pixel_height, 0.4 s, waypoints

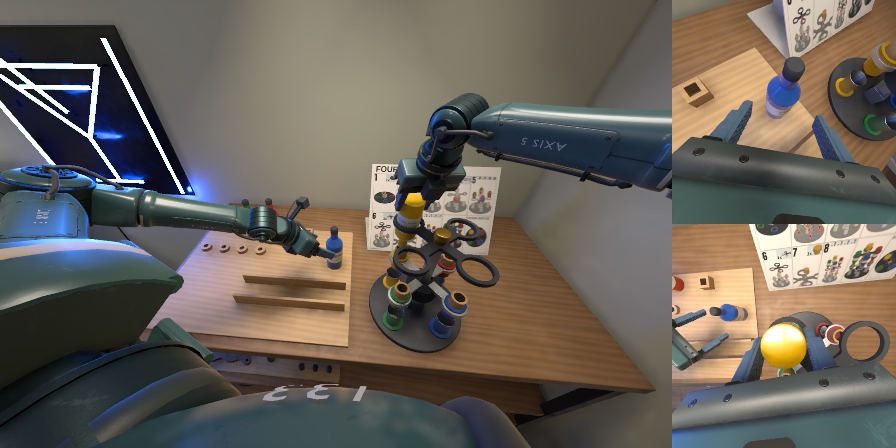R 171 290 413, -2 94 35, 100 0 7, 51. L -42 467 457, 57 73 39, 59 -3 -81, 82. Base. Head 30 40. Camera 596, 0 64 76, 100 0 0

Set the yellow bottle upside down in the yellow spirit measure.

R410209291502500499491 L320245130500499500500 B500500500 E495498
